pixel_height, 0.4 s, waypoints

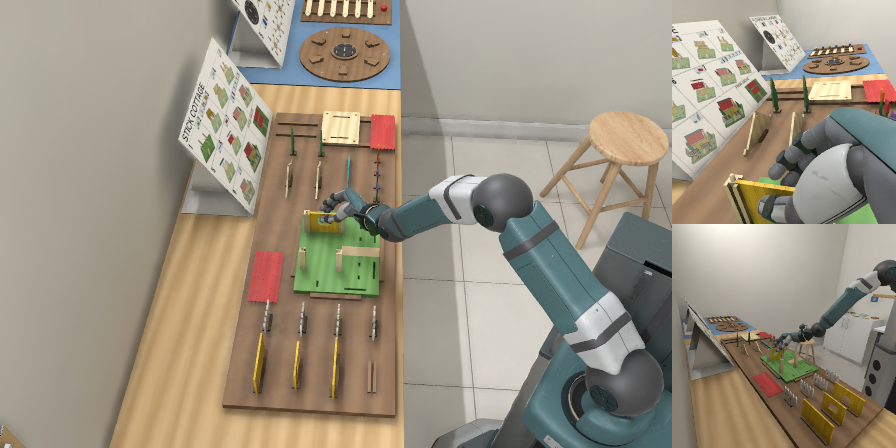R -17 1157 1014, -76 64 10, 11 -3 99, 16, tips 15 31 124, 21 62 125, 4 62 125. Base. Camera 1258, 1 76 65, 100 -1 0

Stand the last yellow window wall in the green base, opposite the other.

R326201152500500500501t500500500i500500500m500500500 B500500500
